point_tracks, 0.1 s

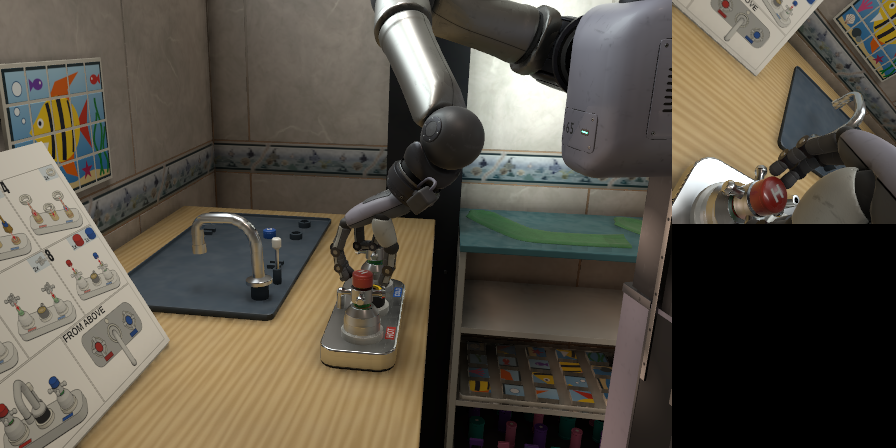R 36 62 779, -1 96 29, -88 -14 44, 37, tips 13 15 105, 20 64 105, 6 64 105, -9 34 55. Base. Camera 396, 1 -96 -29
0: (366.4, 178.6, 0.744)
1: (385.1, 277.0, 0.766)
2: (343.9, 268.9, 0.791)
3: (0.013, 0.015, 0.105)
4: (0.020, 0.064, 0.105)
5: (0.006, 0.064, 0.105)
6: (-0.009, 0.034, 0.055)
base: (0.000, 0.000, 0.000)

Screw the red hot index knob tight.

0: (368.4, 177.8, 0.746)
1: (388.3, 270.6, 0.785)
2: (344.0, 273.4, 0.775)
3: (0.013, 0.014, 0.105)
